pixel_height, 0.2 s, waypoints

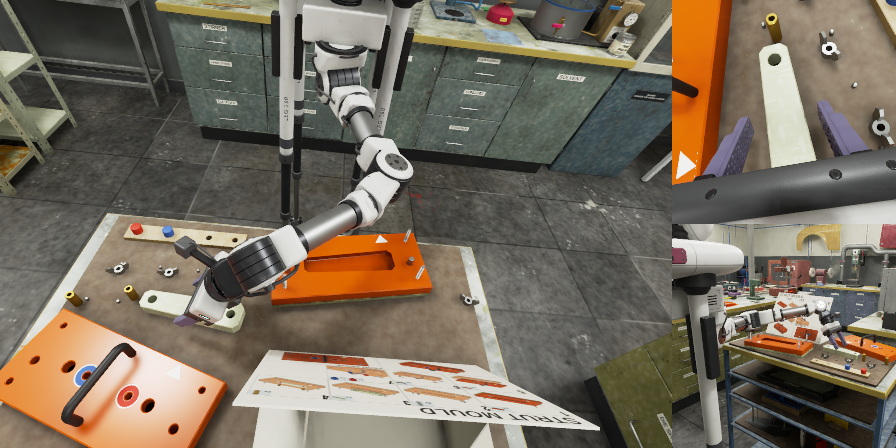R -213 590 291, -62 78 10, 15 0 99, 68. Base. Camera 649, 7 76 65, 100 -10 0

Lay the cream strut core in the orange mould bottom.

R192304045 B500500500
